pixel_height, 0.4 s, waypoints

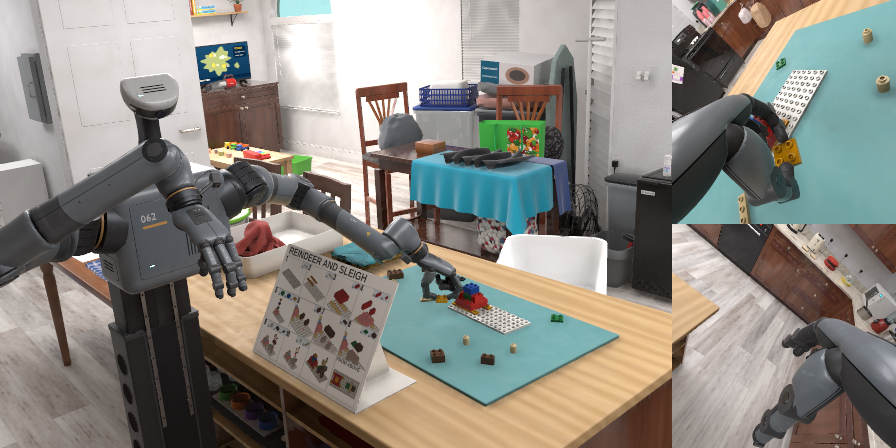R -245 453 1172, 0 100 0, 63 0 -78, 96, tips 17 -13 122, 29 106 123, 6 107 125, -18 107 121. L 232 792 1770, 0 100 0, -100 0 -1, 14, tips 17 -24 108, 26 -66 109, 6 -44 71, -13 -41 63. Base. Camera 862, -2 30 95, 100 8 0

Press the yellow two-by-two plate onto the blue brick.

R219277408t500500500 L451287089501468500486t501491497i499510495m500500498r500499498 B499500500
